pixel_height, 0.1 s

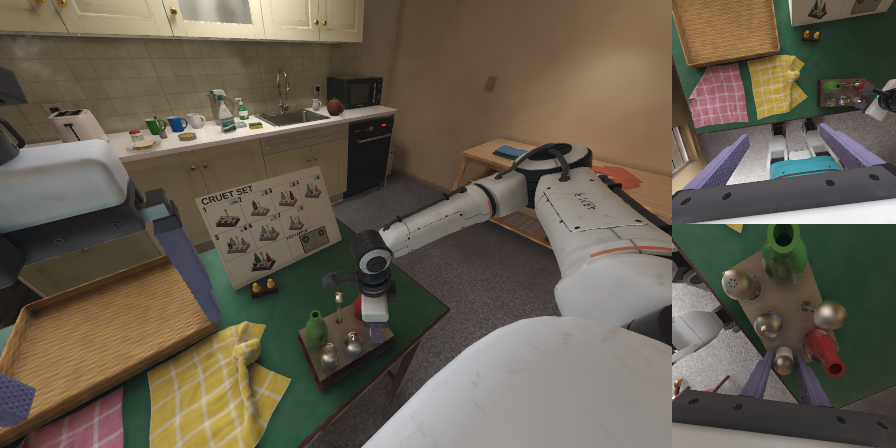R 100 533 284, 15 99 -1, 9 0 100, 40. L -187 208 93, 0 100 0, 81 0 58, 128. Base. Head -35 37. Camera 605, 0 60 80, 100 0 0

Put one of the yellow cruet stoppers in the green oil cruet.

R376326075 L125346397 B500500500
